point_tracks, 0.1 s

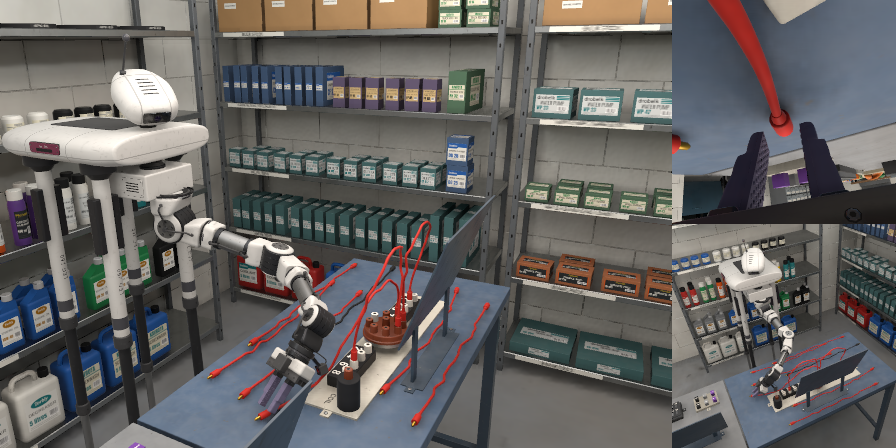R -157 420 1298, -52 82 -23, 68 23 -70, 27. Base. Camera 835, -1 -95 -31
0: (295.0, 357.8, 1.326)
1: (261.7, 398.5, 1.315)
2: (273.7, 407.7, 1.282)
base: (0.000, 0.000, 0.000)

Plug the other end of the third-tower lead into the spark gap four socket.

0: (293.0, 363.2, 1.328)
1: (259.7, 404.0, 1.316)
2: (271.6, 413.3, 1.283)
